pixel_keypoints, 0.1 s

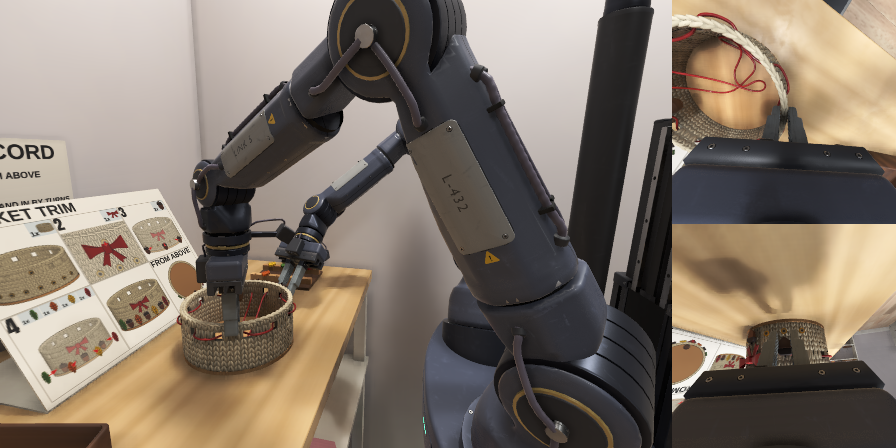R -114 150 749, -33 81 -48, 89 10 -45, 17. L -164 159 529, -1 98 20, 18 20 -96, 11. Base. Camera 347, 1 -98 -20

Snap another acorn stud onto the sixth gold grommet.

R468533501445600496452602506 L392540500396653510397643490 B500500500
